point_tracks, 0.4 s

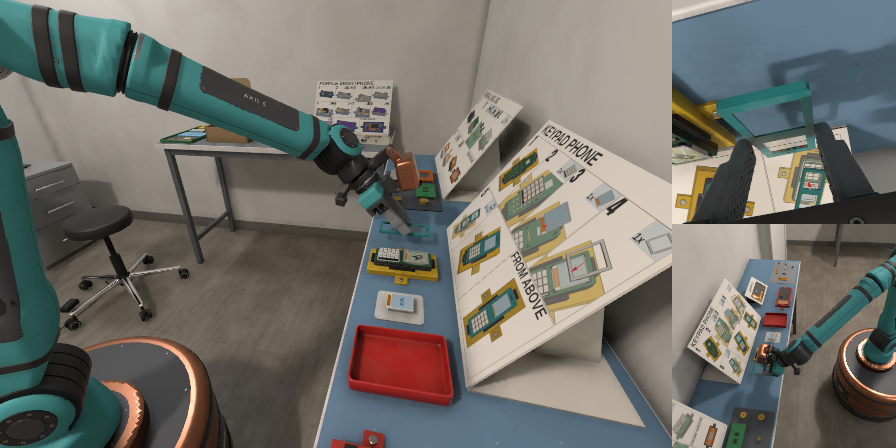R 155 -1 688, 69 70 20, 22 -47 85, 47. Camera 380, -2 -88 -48
0: (367.9, 184.2, 0.664)
1: (402.9, 229.7, 0.659)
2: (403.9, 215.8, 0.717)

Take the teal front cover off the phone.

0: (368.0, 195.3, 0.685)
1: (402.1, 238.2, 0.685)
2: (402.9, 226.0, 0.734)
